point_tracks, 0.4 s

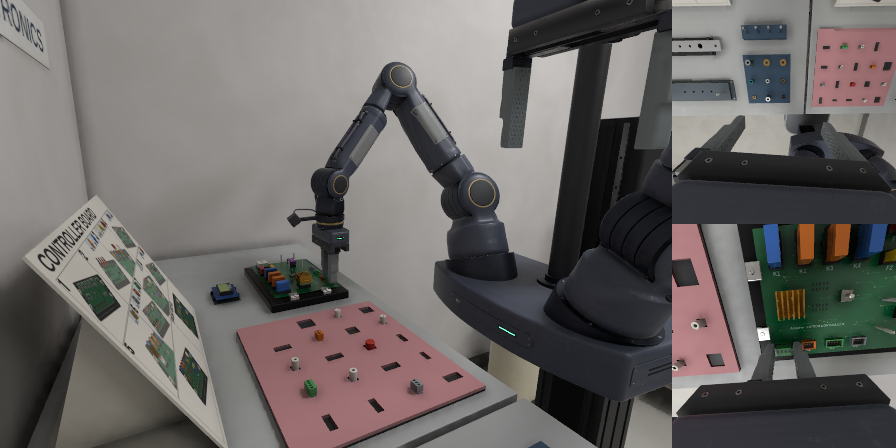R -15 125 863, -1 98 21, -45 -19 87, 26. L 198 -76 301, 0 98 21, -35 -20 91, 110. Base. Camera 347, 1 -98 -21
0: (328.7, 226.2, 0.838)
1: (332.7, 277.6, 0.843)
2: (324.7, 271.6, 0.883)
10: (591.5, -27.0, 0.275)
11: (507.8, 135.0, 0.360)
12: (660.5, 130.3, 0.241)
base: (0.000, 0.000, 0.000)

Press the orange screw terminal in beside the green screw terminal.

0: (328.5, 222.5, 0.836)
1: (333.3, 274.6, 0.838)
2: (323.6, 267.7, 0.885)
10: (591.6, -27.1, 0.275)
11: (507.8, 134.9, 0.360)
12: (660.4, 130.2, 0.241)
